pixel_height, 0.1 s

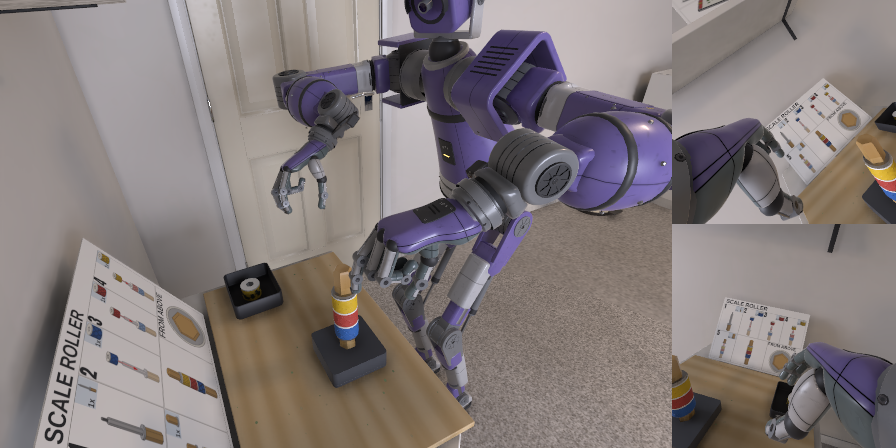R -91 371 705, 5 90 -42, -93 -11 -34, 58, tips 15 10 124, 24 83 125, 6 83 125, -10 40 66. L 42 322 374, -34 94 -9, 92 35 17, 40, tips 15 -9 124, 15 -85 125, 6 -43 74, -10 -40 66. Base. Camera 607, -3 51 86, 100 7 0

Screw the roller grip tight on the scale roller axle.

R303204236500500500501t500499500i500500500m500501500r500500499 L394295289495514506501t500500500i500500500m500500500r500499500 B500500500
